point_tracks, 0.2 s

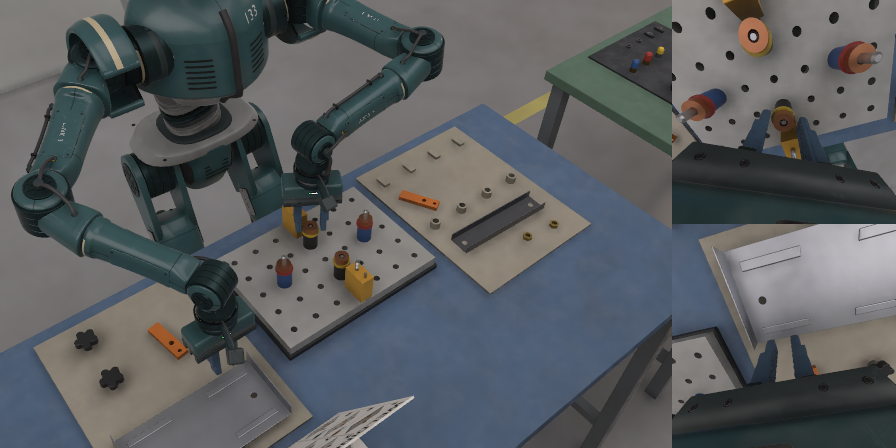R -191 235 1228, -3 69 72, -78 44 -45, 20. L -50 0 1424, -5 70 72, -99 7 -13, 38. Base. Camera 1971, 3 -69 -72
0: (216.6, 319.1, 1.142)
1: (232.8, 354.8, 1.238)
2: (212.7, 367.2, 1.219)
10: (311.0, 178.0, 1.338)
11: (295.1, 224.1, 1.420)
12: (324.2, 222.0, 1.428)
base: (0.000, 0.000, 0.000)

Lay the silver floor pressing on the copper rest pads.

0: (216.6, 319.0, 1.142)
1: (232.7, 354.8, 1.237)
2: (212.7, 367.1, 1.219)
10: (314.3, 173.9, 1.314)
11: (299.6, 221.4, 1.395)
12: (326.0, 218.7, 1.404)
